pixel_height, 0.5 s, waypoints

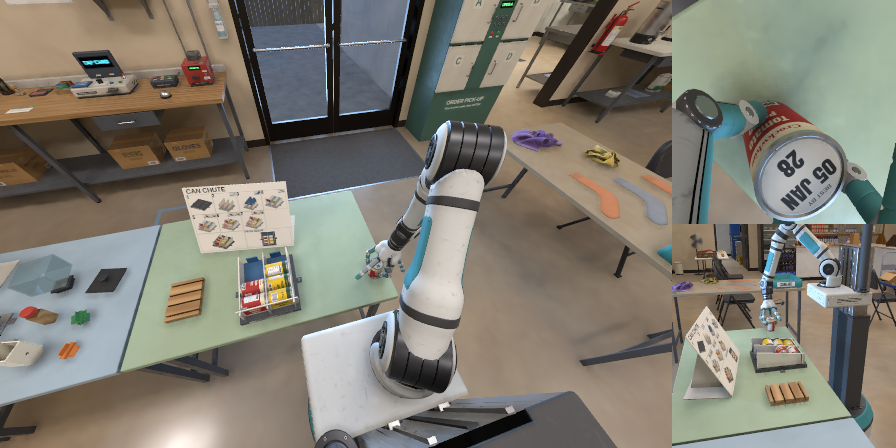R 166 828 446, -33 94 -11, -33 -1 95, 51, tips 0 -34 147, 113 -37 129, 20 27 147, -20 27 147, -112 -37 129. Base. Camera 879, 0 77 63, 100 0 0

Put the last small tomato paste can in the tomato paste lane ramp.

R372260089505496494484t500510496i488504510m495494497r505493497l511504509
